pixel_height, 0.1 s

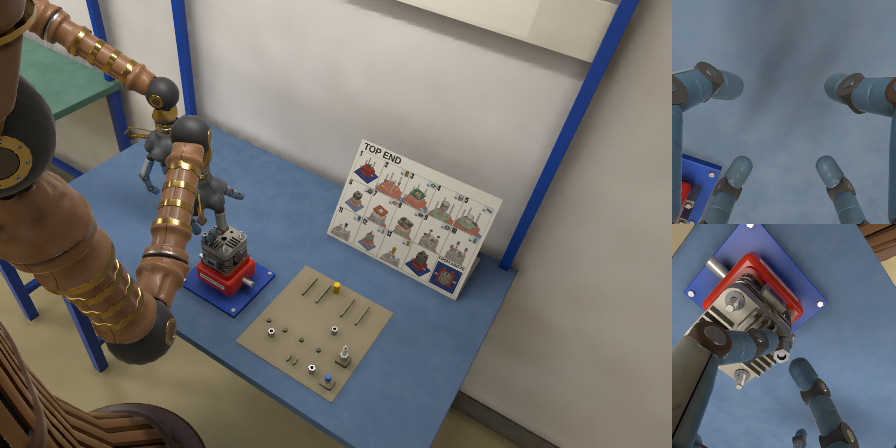R -240 918 890, 0 100 0, -87 0 50, 22, tips 0 -20 179, 146 0 158, 0 21 179, -144 0 159. L -373 993 1160, 0 100 0, -63 0 78, 101, tips 0 60 179, 61 0 179, 0 -60 179, -60 0 179. Base. Camera 1108, 6 69 72, 100 -9 0

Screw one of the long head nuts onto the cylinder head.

R203231189500452500501t500501499i500500500m500500500r498500498 L175180115500500500499t500500500i501500500m500500500r500500500 B500500500
